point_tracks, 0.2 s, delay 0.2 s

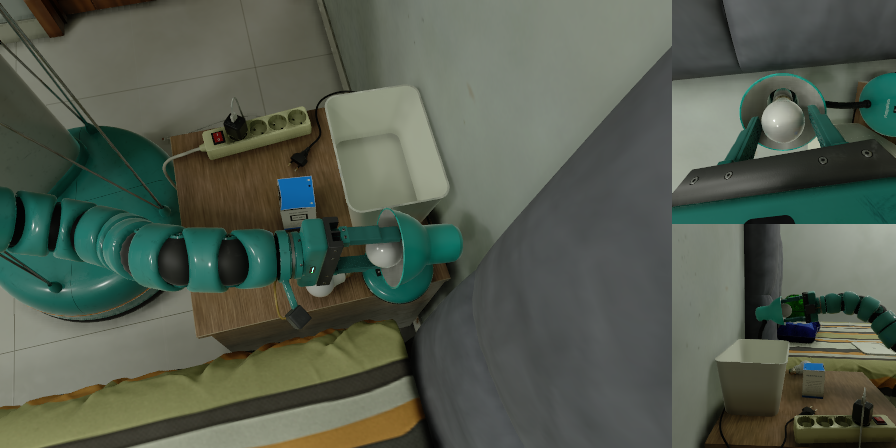R 67 35 698, 97 -6 25, -18 54 82, 65. Camera 900, 1 -38 -92
0: (298.9, 253.9, 0.668)
1: (390.8, 231.7, 0.663)
2: (375.4, 261.9, 0.733)

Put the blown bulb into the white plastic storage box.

0: (298.7, 253.7, 0.668)
1: (393.5, 257.6, 0.657)
2: (372.9, 238.2, 0.737)
